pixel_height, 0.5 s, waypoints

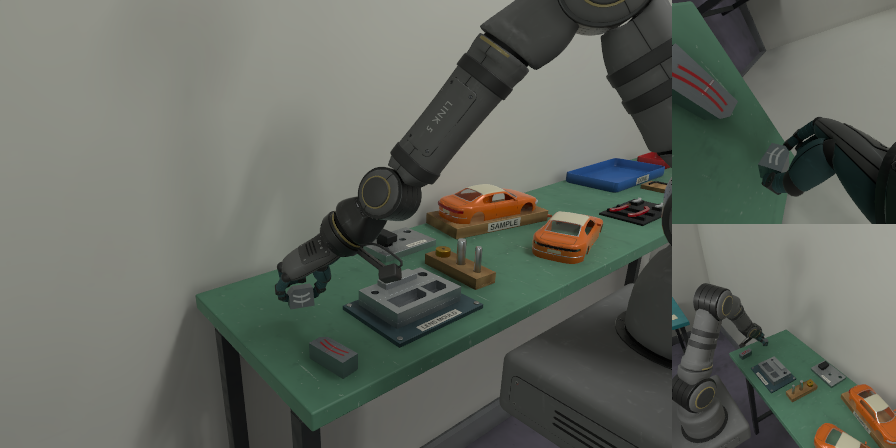R -62 356 659, -14 86 50, -96 0 -26, 19, tips 13 17 105, 13 60 105, 6 38 53. Base. Camera 413, -1 35 94, 100 2 0

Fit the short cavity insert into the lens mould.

R299286067452500487485t501517496i502483496m500500500 B500500500
